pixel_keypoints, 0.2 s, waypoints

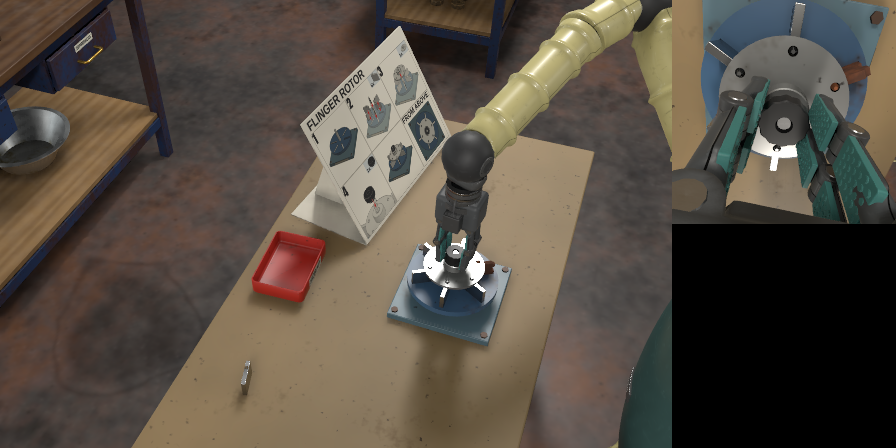R 225 51 1486, 2 71 70, 87 33 -36, 35. Base. Camera 2030, -2 -71 -70

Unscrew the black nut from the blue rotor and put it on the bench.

R624468500606537494630538506 B500500500
